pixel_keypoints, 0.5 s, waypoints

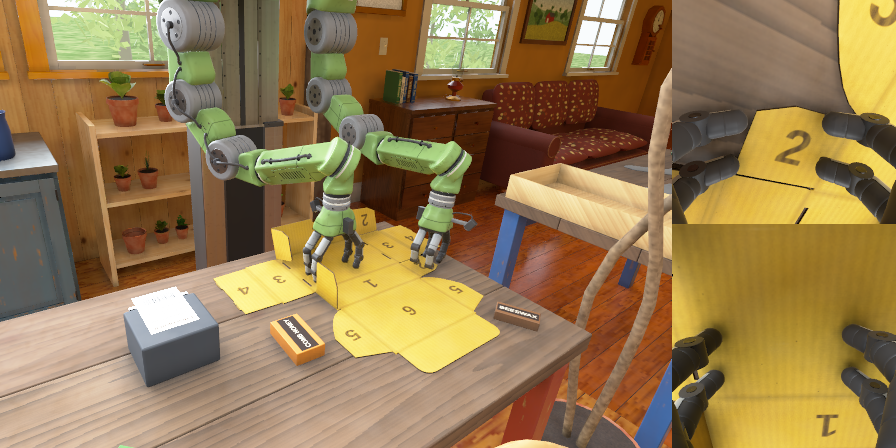R -7 97 1044, -5 91 41, 78 -22 58, 88, tips 18 -53 147, 18 51 147, -18 54 147, -18 -57 147. L 221 98 1107, -16 95 26, -49 16 -86, 48, tips 18 32 130, 18 -32 131, -18 -40 131, -18 31 130. Base. Camera 538, 7 -91 -41

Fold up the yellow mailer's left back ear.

R498501509472582503516560514t500499500i500519498m500500500r500511502 L615502474579562497592554498t500500501i500499501m500517498r500501501 B500500500
